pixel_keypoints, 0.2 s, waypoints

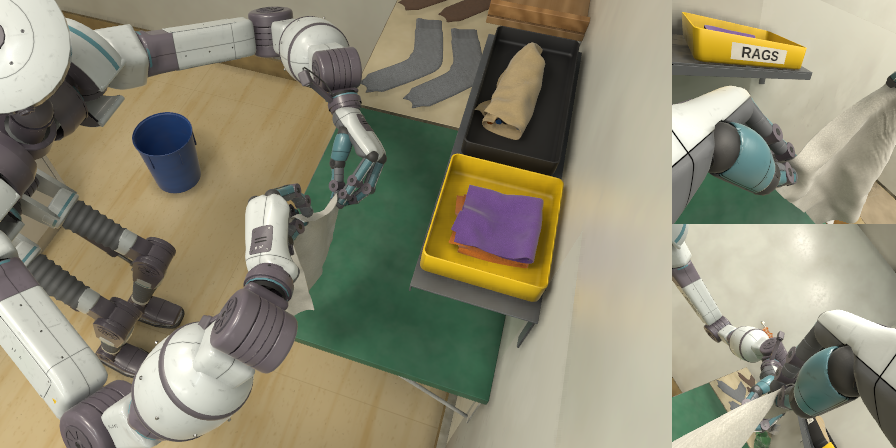R -62 -10 894, 36 -14 92, -19 -98 -8, 0, tips 19 52 153, 32 63 155, 6 65 154. L 12 -51 1068, -34 92 19, -82 -39 42, 0, tips 23 -49 154, 34 -64 155, 7 -58 154. Base. Camera 1918, -1 -56 -83

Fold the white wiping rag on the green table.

R424505501462497501459479501t505527489i497482492m501492496 L527369500500455501511462499t501471488i494521491m500507496 B500500500
